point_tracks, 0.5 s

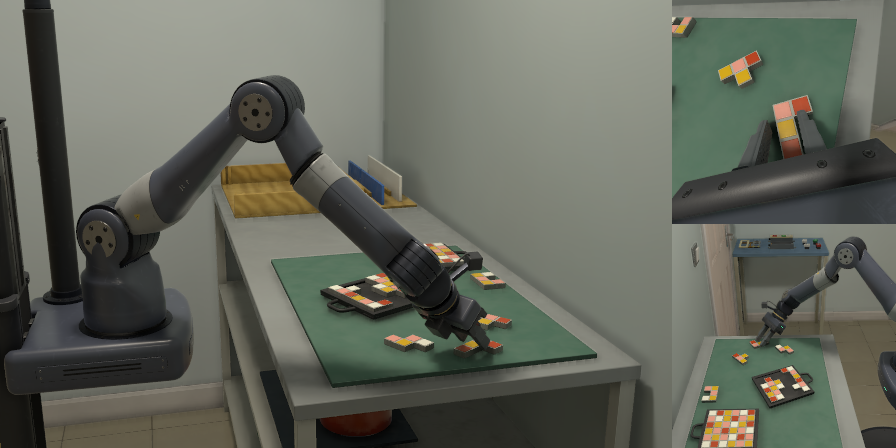R 236 196 1365, 52 57 64, 67 19 -72, 36. Base. Camera 588, -1 -96 -27
0: (441.4, 301.1, 1.289)
1: (458.8, 331.7, 1.385)
2: (484.4, 341.2, 1.345)
base: (0.000, 0.000, 0.000)

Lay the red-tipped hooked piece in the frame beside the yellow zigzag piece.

0: (441.7, 302.6, 1.289)
1: (467.2, 336.1, 1.373)
2: (476.3, 339.5, 1.358)
